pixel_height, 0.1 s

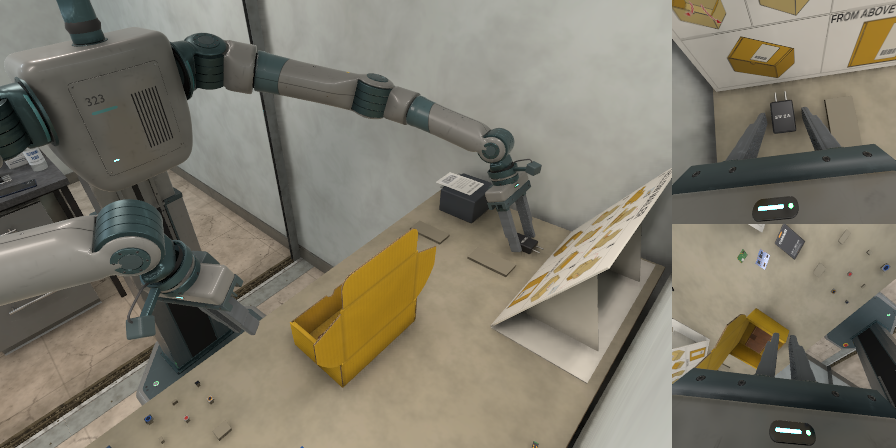R -191 516 435, 27 93 26, -92 17 36, 19. L 427 694 815, 31 90 -31, -71 0 -70, 65. Base. Camera 715, -5 60 80, 100 8 0

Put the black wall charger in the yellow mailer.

R243323200 L521239021500500500469 B500500500
